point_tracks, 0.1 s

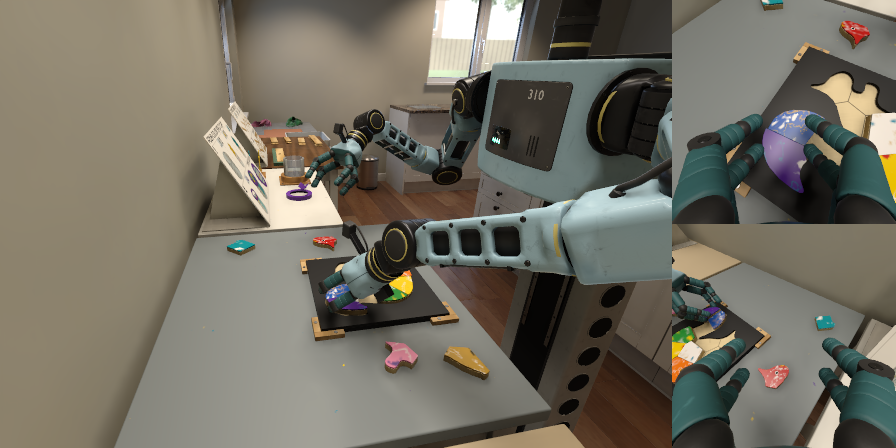R -24 -106 881, -53 78 -35, -77 -26 58, 79, tips 19 -48 131, 19 48 131, -19 48 131, -19 -48 131. L 10 127 645, -44 46 77, 76 -26 59, 43, tips 19 29 131, 19 -30 131, -19 -30 131, -19 30 131. Base. Camera 422, 1 -91 -41
0: (349.5, 148.4, 0.922)
1: (340.7, 185.3, 0.852)
2: (311.3, 177.7, 0.910)
3: (0.019, -0.048, 0.131)
4: (0.019, 0.048, 0.131)
5: (-0.019, 0.048, 0.131)
6: (-0.019, -0.048, 0.131)
10: (374.4, 267.9, 0.552)
11: (352.7, 284.4, 0.664)
12: (327.3, 297.2, 0.626)
13: (0.019, 0.029, 0.131)
14: (0.019, -0.030, 0.131)
15: (-0.019, -0.030, 0.131)
16: (-0.019, 0.030, 0.131)
base: (0.000, 0.000, 0.000)

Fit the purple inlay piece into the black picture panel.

0: (349.5, 148.4, 0.922)
1: (340.8, 185.3, 0.852)
2: (311.2, 177.7, 0.910)
10: (374.0, 270.1, 0.554)
11: (352.7, 286.8, 0.665)
12: (327.2, 299.4, 0.628)
13: (0.019, 0.030, 0.131)
15: (-0.019, -0.020, 0.130)
16: (-0.019, 0.020, 0.129)
